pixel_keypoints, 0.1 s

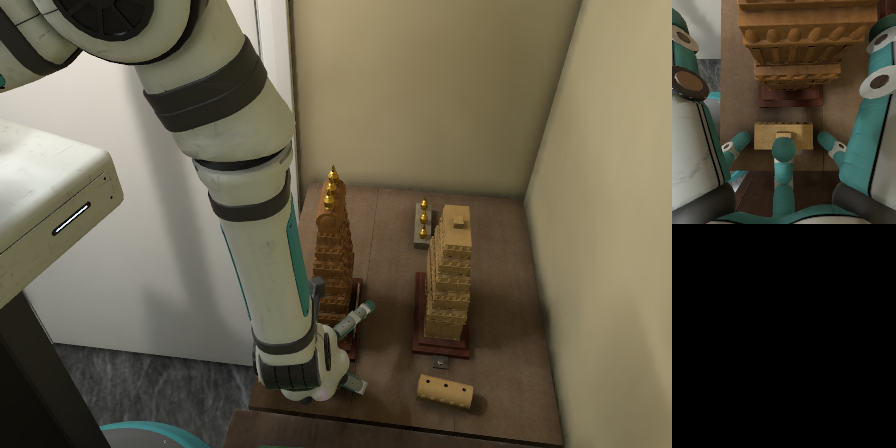R -29 213 842, 7 29 95, 49 83 -29, 116, tips 0 -123 125, 111 -36 130, 32 44 146, 12 -17 93, -53 -17 146. Base. Camera 753, 0 -74 -67

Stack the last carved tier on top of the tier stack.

R471703500460653499501768502t500499499i499500500m493490500r500500500l512504500
